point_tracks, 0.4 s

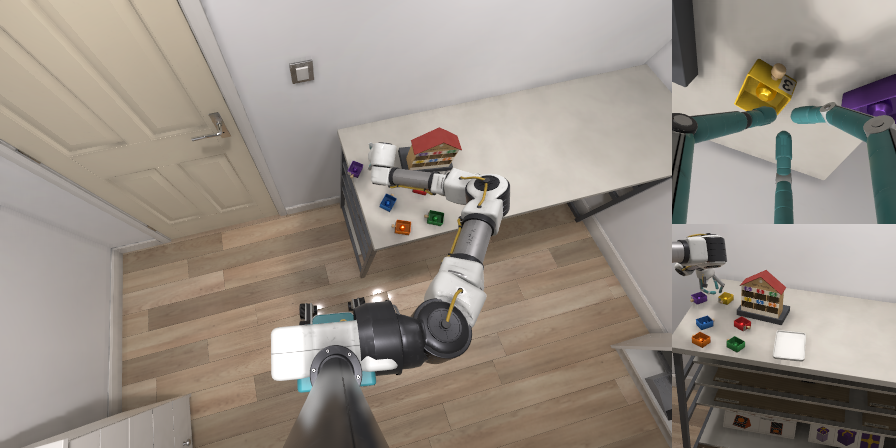R 171 -289 1273, 3 -19 98, -100 -3 3, 16, tips 0 -15 200, 12 7 200, -13 7 199. Base. Camera 1154, 0 -36 -93
0: (377.2, 155.4, 1.155)
1: (378.4, 156.5, 1.272)
2: (370.1, 156.4, 1.273)
3: (0.000, -0.015, 0.200)
4: (0.012, 0.007, 0.200)
5: (-0.013, 0.007, 0.199)
base: (0.000, 0.000, 0.000)

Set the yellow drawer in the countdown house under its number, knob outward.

0: (376.9, 157.1, 1.162)
1: (378.0, 156.7, 1.278)
2: (369.8, 156.4, 1.278)
3: (0.000, -0.014, 0.199)
